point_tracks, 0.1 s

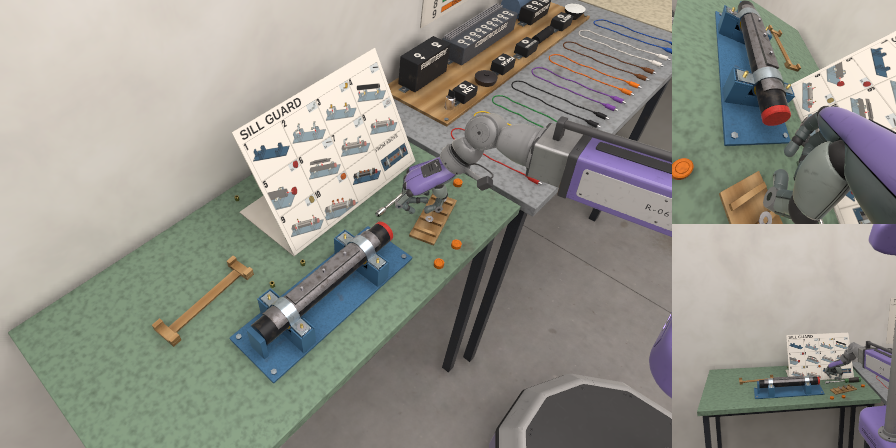R 179 -24 1149, 1 66 75, -100 7 -4, 4, tips 18 31 104, 18 65 105, 6 36 87, -9 32 79, -18 32 71. Base. Camera 929, -2 -66 -75
0: (424.3, 170.9, 1.060)
1: (423.6, 211.5, 1.150)
2: (412.4, 212.3, 1.149)
3: (0.018, 0.031, 0.104)
4: (0.018, 0.065, 0.105)
5: (0.006, 0.036, 0.087)
6: (-0.009, 0.032, 0.079)
7: (-0.018, 0.032, 0.071)
base: (0.000, 0.000, 0.000)

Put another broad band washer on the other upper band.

0: (435.2, 165.2, 1.087)
1: (434.0, 205.2, 1.177)
2: (423.0, 205.4, 1.178)
3: (0.018, 0.032, 0.104)
6: (-0.009, 0.032, 0.078)
7: (-0.018, 0.033, 0.070)
